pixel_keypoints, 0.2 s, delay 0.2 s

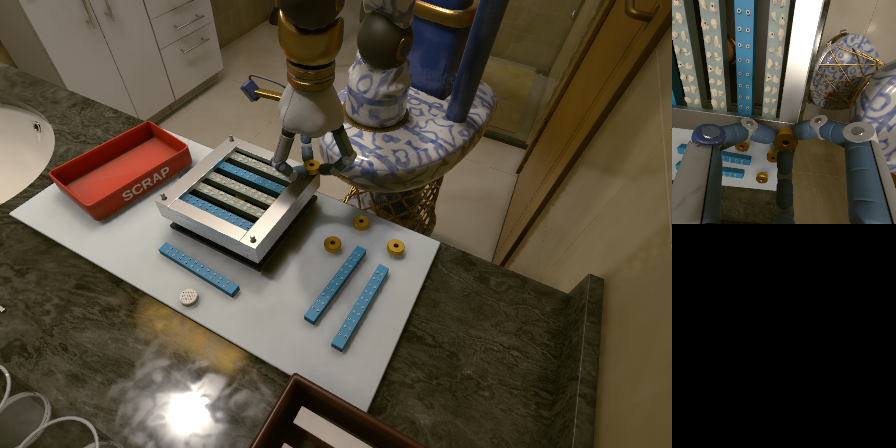R -38 -84 588, -4 65 76, 76 -47 45, 23, tips 0 -19 132, 19 8 133, -16 11 132. Camera 481, 4 -64 -77

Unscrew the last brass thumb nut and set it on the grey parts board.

R474317500460414522491423479t500495500i503503499m497502500
